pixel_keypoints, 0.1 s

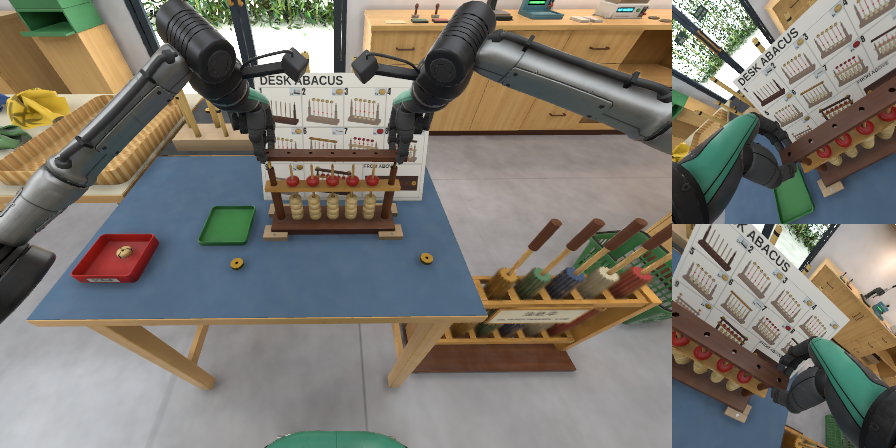R 120 -141 502, 0 68 73, -1 -73 68, 23, tips 15 26 124, 23 64 125, 6 64 125, -10 42 56, -22 41 52. L -136 -140 497, 0 68 73, 1 73 -68, 23, tips 15 -27 124, 24 -66 125, 6 -66 125, -10 -43 56, -22 -42 51. Base. Camera 475, 0 -68 -74

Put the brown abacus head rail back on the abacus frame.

R573296510562400518559387498t501515497i499493498m500493497r500500500l501499501 L414294510427400519430387498t501486496i499508498m500506498r500500500l500500500 B500500500
